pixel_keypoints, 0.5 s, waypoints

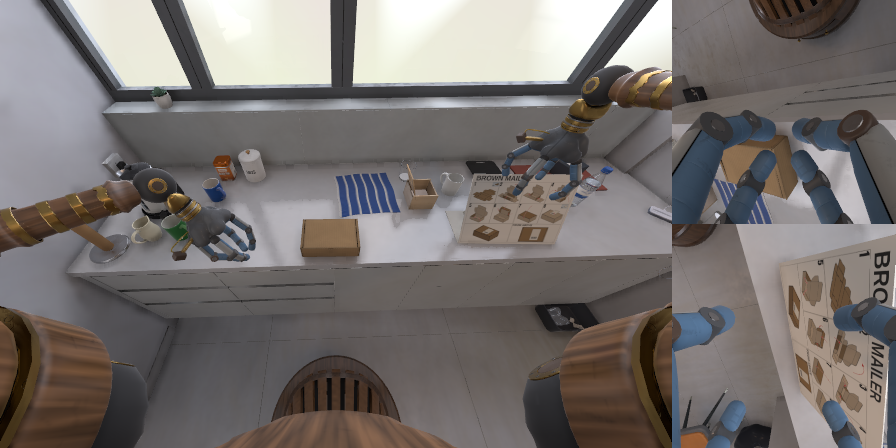R 639 -136 739, -2 68 73, 83 -40 40, 129, tips 0 -74 179, 74 0 179, 0 75 178, -75 0 179. L -289 86 702, 49 63 60, -76 65 -6, 30, tips 0 25 179, 25 0 179, 0 -25 179, -24 0 179. Base. Head 0 52. Camera 828, 0 -62 -79

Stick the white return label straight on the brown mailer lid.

R718387501679450498702426503t500501500i500500500m500500500r500500500 L376504500400548500415530501t500500500i500500500m500499500r500500500 B497429521
